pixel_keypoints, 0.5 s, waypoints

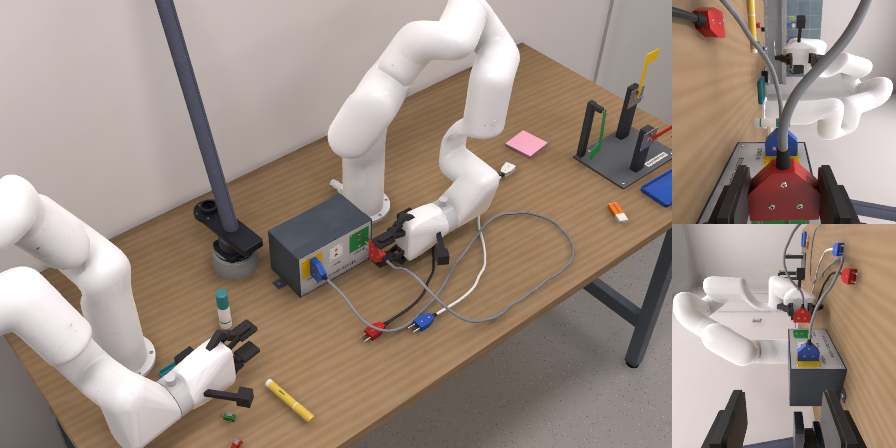R -167 216 1623, 69 -50 52, 1 73 68, 52. L 101 53 1865, -79 42 -44, -1 -73 -68, 46. Camera 2190, -1 -73 -68

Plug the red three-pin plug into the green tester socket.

R359733500407655500410693500 L583498505541519508540546503
